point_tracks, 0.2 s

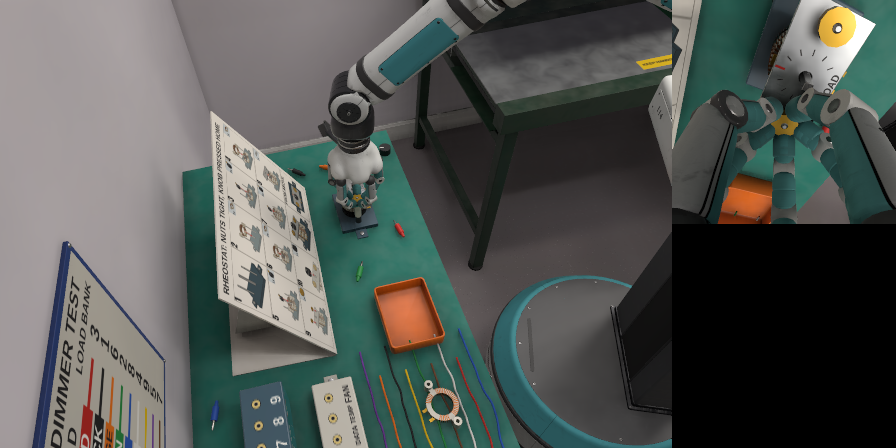R 43 -55 1051, 7 62 78, 95 21 -25, 15, tips 0 -15 147, 15 -5 146, 9 13 147, -9 12 146, -14 -5 146. Camera 884, -7 -62 -78
0: (353.5, 153.9, 0.957)
1: (348.0, 194.5, 1.056)
2: (364.1, 197.7, 1.047)
3: (0.000, -0.015, 0.147)
4: (0.015, -0.005, 0.146)
5: (0.009, 0.013, 0.147)
6: (-0.009, 0.012, 0.146)
7: (-0.014, -0.005, 0.146)

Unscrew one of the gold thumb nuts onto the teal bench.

0: (353.4, 152.8, 0.956)
1: (351.2, 194.1, 1.053)
2: (360.9, 196.2, 1.048)
3: (0.000, -0.014, 0.146)
4: (0.014, -0.004, 0.145)
5: (0.009, 0.010, 0.146)
6: (-0.008, 0.011, 0.145)
7: (-0.013, -0.004, 0.145)
